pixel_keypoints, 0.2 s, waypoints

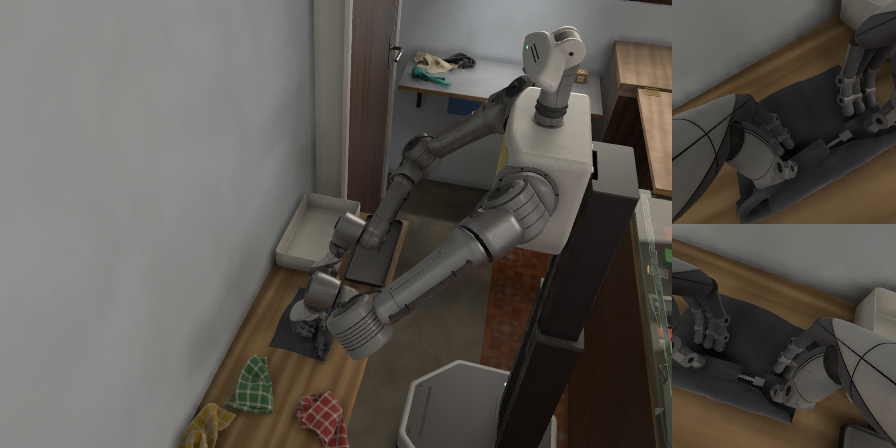R -23 217 1792, 21 94 27, -90 7 43, 17, tips 16 34 135, 25 67 135, 7 67 136, -11 68 132. L -55 293 1710, 36 65 67, 90 -7 -42, 16, tips 16 -34 134, 25 -67 136, 7 -66 135, -11 -68 132. Base. Camera 1371, 1 -75 -66

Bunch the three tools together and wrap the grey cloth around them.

R483551500498607499485607501t500499500i500501500m500500500r500500500 L463616500487652499473652501t500501500i500498500m500498500r500499500 B500500500
